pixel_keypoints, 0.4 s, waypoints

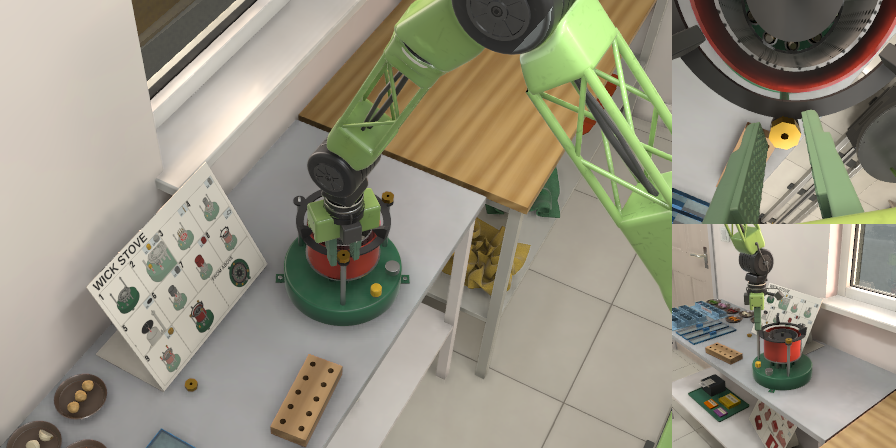R 12 60 1641, 0 66 75, 94 -25 22, 30. Base. Camera 1445, 0 -66 -75

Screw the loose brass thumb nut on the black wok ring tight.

R507481500499564495514536505 B500500501
